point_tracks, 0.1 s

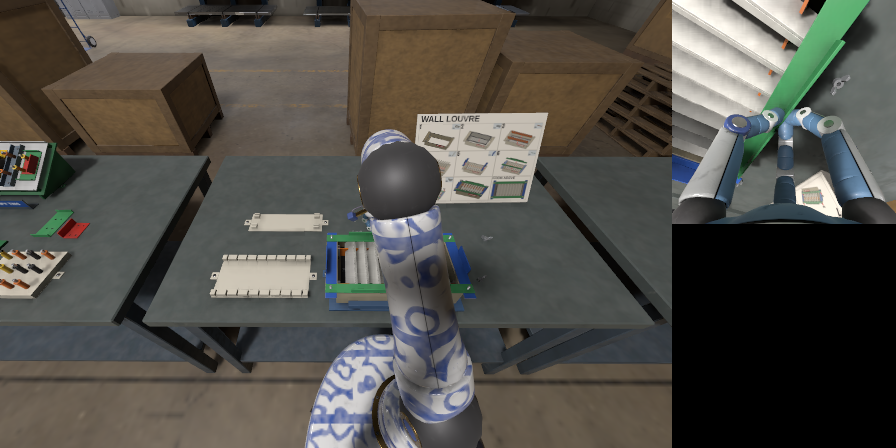R 128 25 788, 7 70 71, 0 -72 70, 0, tips 0 -7 146, 5 6 145, -5 6 145. Base. Head 0 49. Camera 1545, 0 -66 -75
0: (378.3, 201.8, 0.703)
1: (376.6, 233.5, 0.782)
2: (375.8, 228.7, 0.795)
3: (0.000, -0.007, 0.146)
4: (0.005, 0.006, 0.145)
5: (-0.005, 0.006, 0.145)
base: (0.000, 0.000, 0.000)
head: (0.002, 0.851)

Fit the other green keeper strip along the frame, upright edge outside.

0: (378.2, 201.9, 0.703)
1: (376.9, 236.1, 0.774)
2: (375.4, 226.3, 0.803)
3: (0.000, 0.016, 0.131)
4: (-0.018, -0.010, 0.125)
5: (0.018, -0.010, 0.124)
